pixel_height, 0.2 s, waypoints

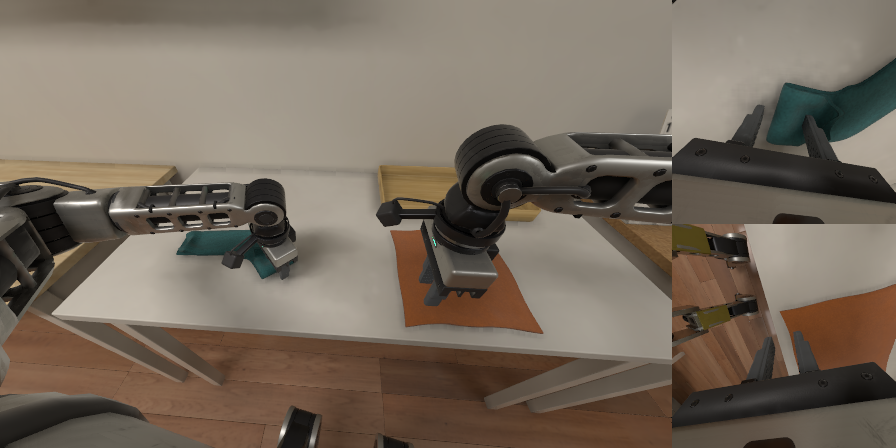R 146 313 183, 0 100 0, 7 0 100, 28. L -138 430 315, -12 98 14, -62 -19 76, 54. Base. Camera 449, 0 69 72, 100 0 0

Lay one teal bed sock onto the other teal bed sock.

R429287137 L275263016500500500495 B500500500
